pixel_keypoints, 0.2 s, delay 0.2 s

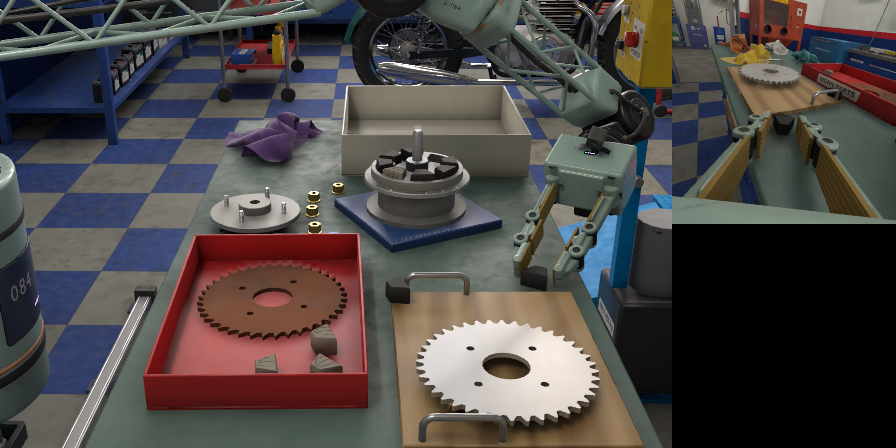R 287 53 1187, -50 64 -59, -84 -21 49, 44. Camera 561, -1 -91 -41

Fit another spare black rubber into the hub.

R735460498729547498685533498
